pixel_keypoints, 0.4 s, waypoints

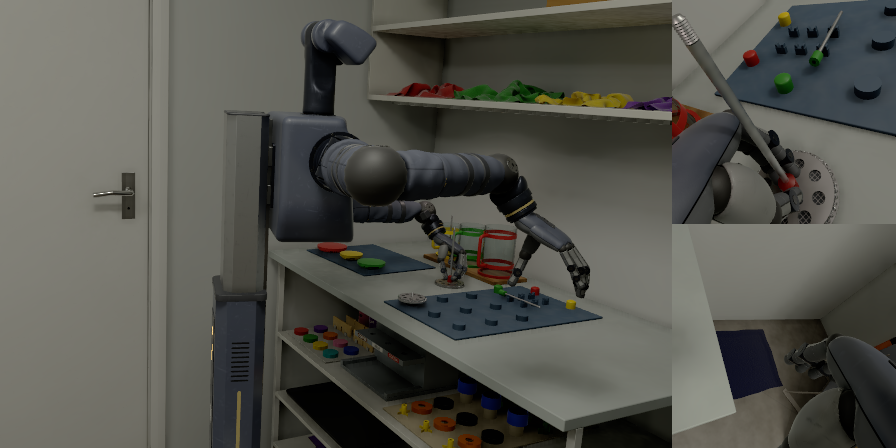R 382 110 1278, -6 98 18, 95 11 -28, 96, tips 15 -12 123, 21 106 124, 4 106 125, -13 107 122, -28 104 102. L 350 161 2154, -14 98 -15, -96 -10 27, 7, tips 16 -36 123, 23 -57 125, 5 -59 125, -10 -43 56, -22 -42 51. Base. Camera 565, 5 -98 -19

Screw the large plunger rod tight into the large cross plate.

R715491501675581501740594500 L617521500609577499614578501t500501500i500499500m500499500r500500500l500500500 B500500500
